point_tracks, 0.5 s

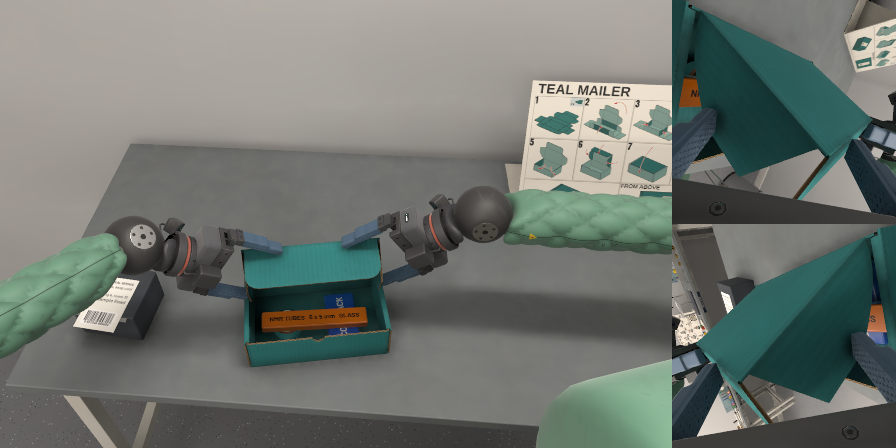R 56 61 976, -82 37 44, 57 57 59, 110. L -132 79 963, 80 23 55, 54 -67 -51, 110. Base. Camera 933, -1 -68 -73
0: (430.8, 233.8, 0.923)
1: (346.2, 238.0, 0.938)
2: (387.6, 278.8, 1.015)
10: (188.6, 256.1, 0.897)
11: (275.1, 244.9, 0.930)
12: (238.5, 293.4, 0.996)
base: (0.000, 0.000, 0.000)

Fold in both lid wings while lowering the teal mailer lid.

0: (423.4, 241.0, 0.924)
1: (342.8, 265.6, 0.939)
2: (393.4, 292.6, 1.015)
10: (197.6, 262.0, 0.900)
11: (283.4, 271.6, 0.932)
12: (235.5, 308.5, 0.996)
